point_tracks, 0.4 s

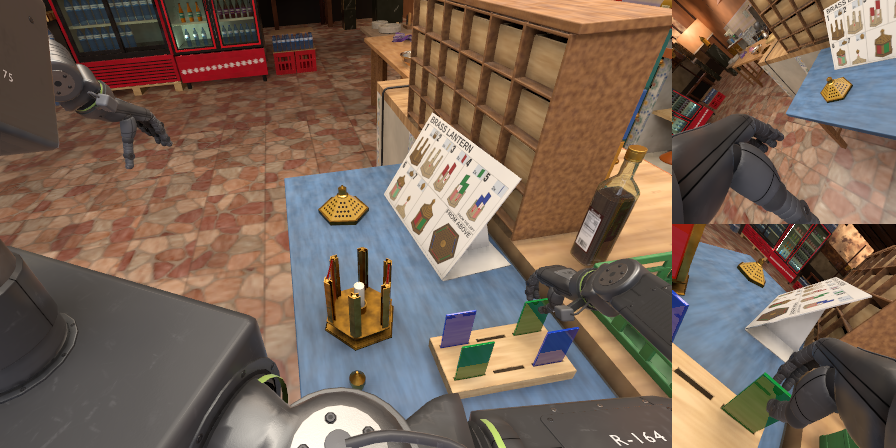R 386 149 704, 3 70 72, -18 -70 69, 16, tips 13 26 104, 20 54 105, 5 56 105, -8 34 55, -18 33 50. L -362 -139 716, 6 80 60, -35 58 -74, 81, tips 13 10 103, 18 -89 104, 3 -90 105, -11 -90 102, -24 -88 86. Base. Camera 683, -6 -80 -60
0: (563.5, 262.3, 0.618)
1: (543.1, 309.6, 0.691)
2: (532.4, 293.5, 0.716)
3: (0.013, 0.026, 0.104)
4: (0.020, 0.054, 0.105)
5: (0.005, 0.056, 0.105)
6: (-0.008, 0.034, 0.055)
7: (-0.018, 0.033, 0.050)
10: (123.1, 88.0, 0.644)
11: (128.1, 163.0, 0.679)
12: (165.9, 140.3, 0.753)
13: (0.013, 0.010, 0.103)
14: (0.018, -0.089, 0.104)
15: (0.003, -0.090, 0.105)
16: (-0.011, -0.090, 0.102)
17: (-0.024, -0.088, 0.086)
base: (0.000, 0.000, 0.000)

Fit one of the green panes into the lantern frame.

0: (563.4, 262.8, 0.619)
1: (542.1, 308.6, 0.694)
2: (533.3, 295.3, 0.715)
3: (0.013, 0.028, 0.104)
4: (0.020, 0.049, 0.105)
5: (0.005, 0.051, 0.105)
6: (-0.008, 0.033, 0.055)
10: (123.0, 88.0, 0.644)
11: (128.1, 163.0, 0.679)
12: (165.9, 140.3, 0.753)
